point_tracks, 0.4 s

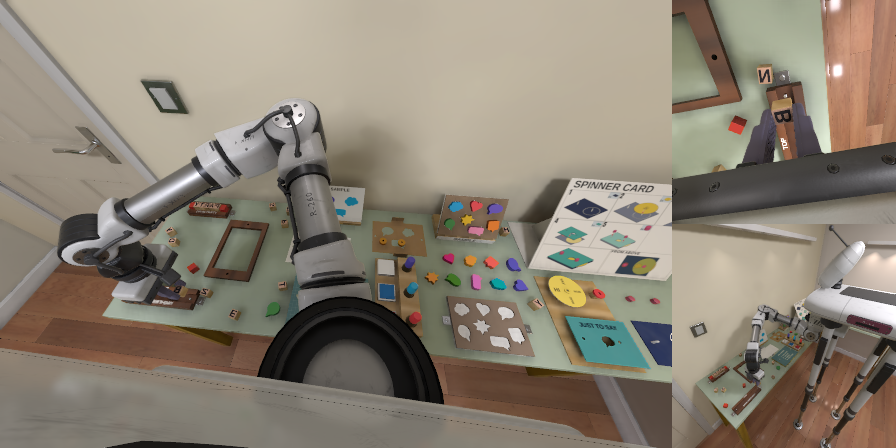R -380 155 532, 1 58 81, -8 81 -58, 20. Base. Head 7 54. Camera 604, 0 -58 -81
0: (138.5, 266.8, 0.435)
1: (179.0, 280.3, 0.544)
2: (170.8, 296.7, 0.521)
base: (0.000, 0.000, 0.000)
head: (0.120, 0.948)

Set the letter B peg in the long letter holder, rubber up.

0: (133.8, 271.3, 0.451)
1: (171.5, 287.2, 0.555)
2: (167.2, 295.3, 0.543)
